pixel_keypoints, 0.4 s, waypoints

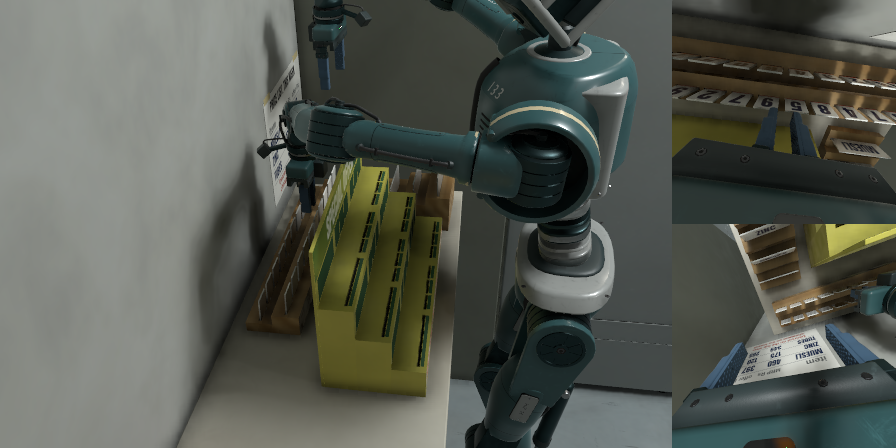R -7 -338 1533, 6 83 55, -27 55 -79, 110. L -60 -44 1481, 5 83 56, 28 -55 79, 19. Base. Camera 922, -6 -83 -56

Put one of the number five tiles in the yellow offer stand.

R492196500 L472399510473463510477476509 B500500500
